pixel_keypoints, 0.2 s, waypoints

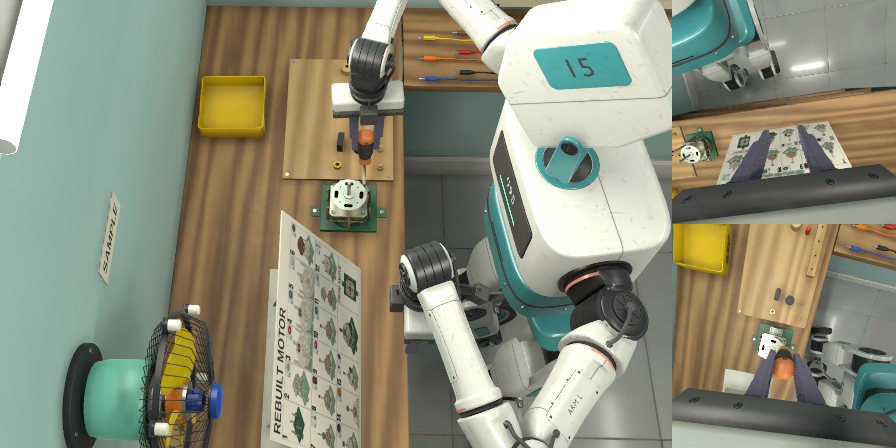R 58 -162 1612, 1 46 89, 100 -5 2, 31. L 128 179 1366, 0 46 89, -2 89 -46, 51. Base. Camera 1578, -1 -46 -89

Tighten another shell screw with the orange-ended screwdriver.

R530322499518376499539374499 L581618500 B500500500
